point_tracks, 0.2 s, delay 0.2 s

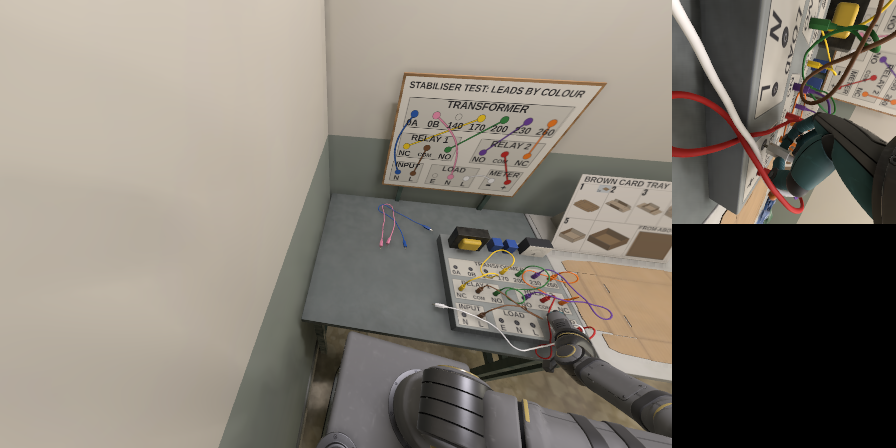R 679 300 659, 82 33 47, -5 -76 64, 3, tips 14 26 90, 17 46 91, 5 38 59. Base. Camera 765, 0 -64 -77
0: (550.8, 319.6, 0.603)
1: (568.7, 329.2, 0.652)
2: (563.1, 320.9, 0.667)
3: (0.014, 0.026, 0.090)
4: (0.017, 0.046, 0.091)
5: (0.005, 0.038, 0.059)
base: (0.000, 0.000, 0.000)

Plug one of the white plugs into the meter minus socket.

0: (549.0, 320.4, 0.607)
1: (566.5, 329.4, 0.656)
2: (561.7, 322.2, 0.669)
3: (0.017, 0.048, 0.078)
4: (0.020, 0.028, 0.078)
5: (0.005, 0.038, 0.056)
